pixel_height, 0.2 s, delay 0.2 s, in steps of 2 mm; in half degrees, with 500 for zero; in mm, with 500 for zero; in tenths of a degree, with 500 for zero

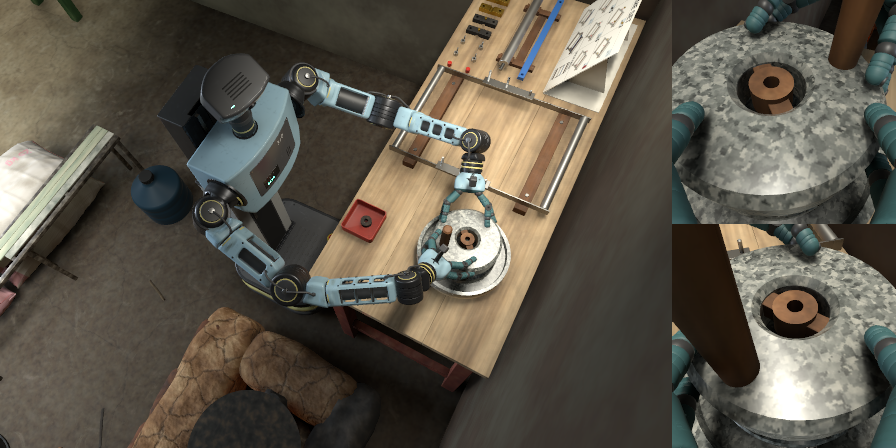R 181 1335 506, 59 52 62, 72 2 -69, 104, tips 19 -60 131, 19 60 131, -19 80 122, -19 -68 129. L 225 1335 596, -15 52 -84, -99 -1 17, 103, tips 19 60 131, 19 -60 131, -19 -81 122, -19 65 130. Base. Camera 2278, -10 91 41, 99 11 0

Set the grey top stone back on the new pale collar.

R451247465501498496500t500500500i500501500m500435509r500551503 L461225465497502500501t500500500i500500500m500565510r500451502 B500500500
